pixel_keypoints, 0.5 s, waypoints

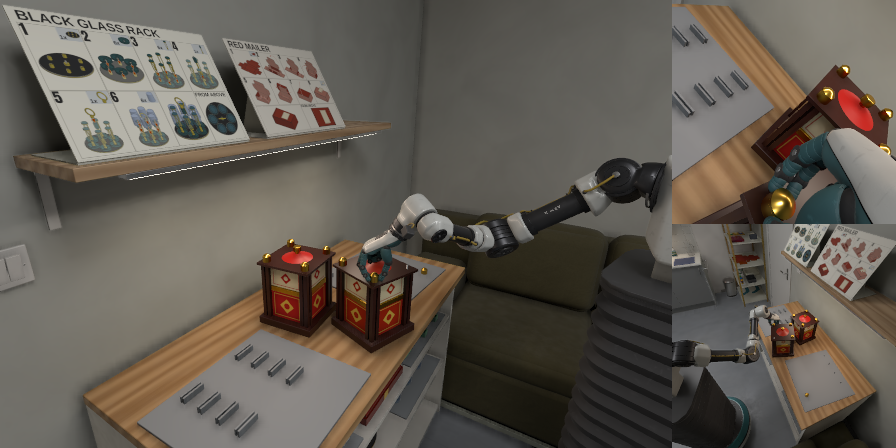R 109 146 1056, 0 95 32, -97 -8 23, 19, tips 15 31 124, 24 64 125, 6 65 124, -10 41 57, -21 40 52. Base. Camera 724, 0 -94 -33

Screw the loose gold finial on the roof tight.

R539516499538578495536573507t501509497i498494499m500498499r499501498l500501499 B500500500
